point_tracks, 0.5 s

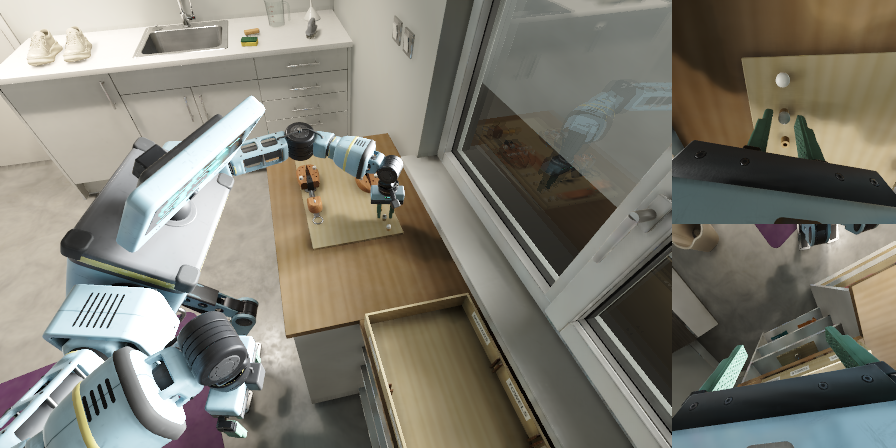R -159 303 607, 3 67 74, 4 -74 67, 110. L 178 -35 1242, 3 67 74, -100 -2 6, 31. Base. Camera 945, -2 -67 -74
0: (228.7, 369.2, 0.518)
1: (237.6, 434.9, 0.564)
2: (253.5, 356.1, 0.650)
10: (386.7, 188.9, 1.153)
11: (376.7, 213.2, 1.244)
12: (390.9, 213.5, 1.241)
base: (0.000, 0.000, 0.000)

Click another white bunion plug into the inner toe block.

10: (386.7, 189.1, 1.154)
11: (381.1, 213.5, 1.243)
12: (386.6, 213.6, 1.242)
